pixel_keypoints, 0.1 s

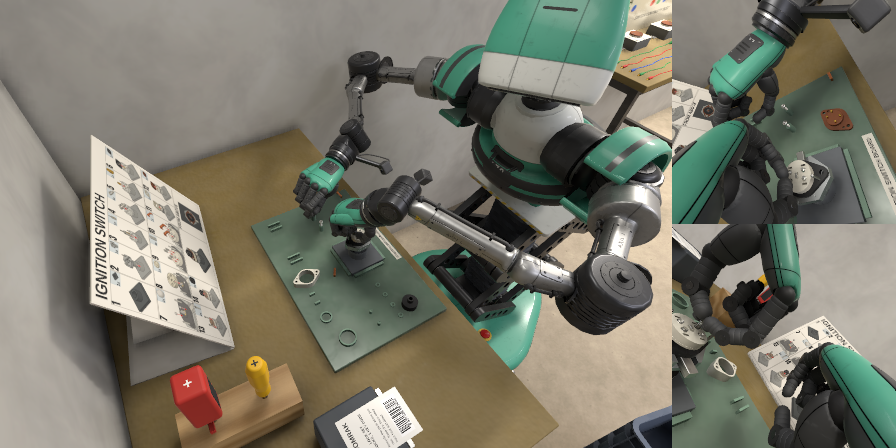R -61 -15 896, -45 84 31, -30 18 -94, 2, tips 17 34 106, 18 60 108, 6 43 74, -9 40 66, -22 39 59. L 40 28 860, 0 67 74, 72 51 -47, 0, tips 18 -38 107, 19 -53 108, 6 -44 68, -10 -42 61, -21 -40 55. Base. Camera 745, 0 -67 -74

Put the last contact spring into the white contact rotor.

R496419500475487503470490496t500500500i500500500m500500501r500500500l500500500 L520459501t501497499i501503498m500500500r500500500l500500500
